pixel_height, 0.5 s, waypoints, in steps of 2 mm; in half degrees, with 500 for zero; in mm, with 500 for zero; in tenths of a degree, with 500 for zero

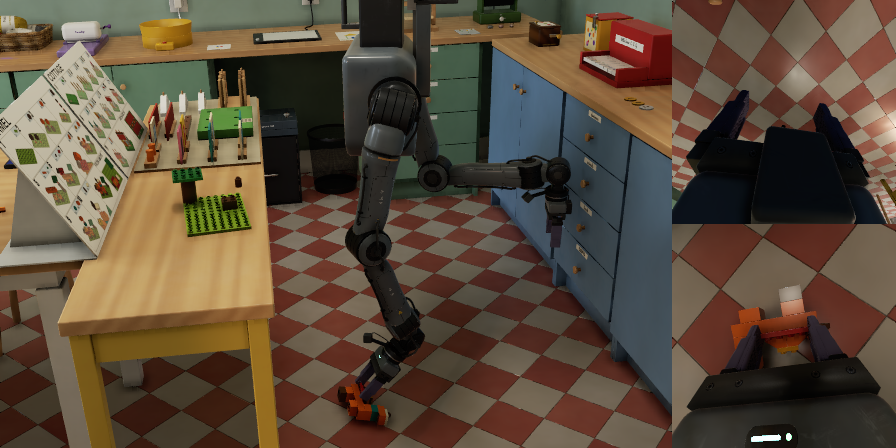R 25 1323 1852, -64 76 -9, -15 0 99, 63. L 617 1003 2146, 0 100 0, -13 0 -99, 94. Base. Camera 1389, -2 40 92, 100 4 0

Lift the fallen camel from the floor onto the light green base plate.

R362373057500500500487 L552235194
